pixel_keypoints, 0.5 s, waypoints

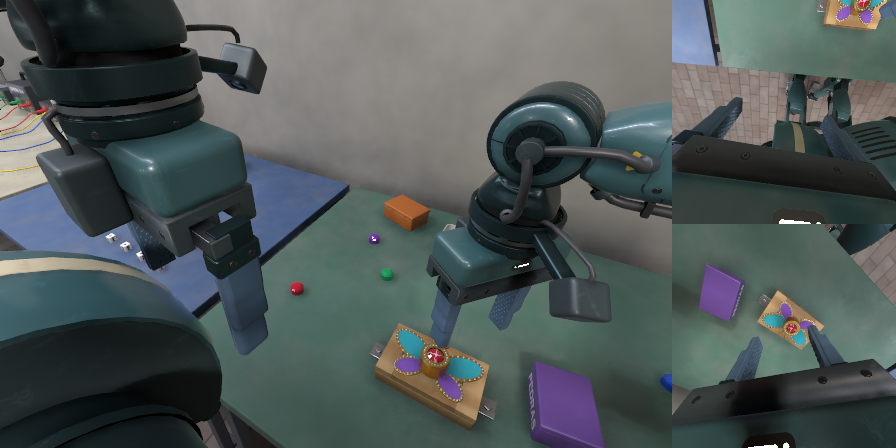R 145 108 345, 0 82 58, -95 17 -25, 64. L -101 45 235, 0 82 58, 77 37 -52, 110. Base. Camera 427, 0 -82 -58

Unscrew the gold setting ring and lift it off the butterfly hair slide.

R635537603645691487579624679 L305346499 B500500500
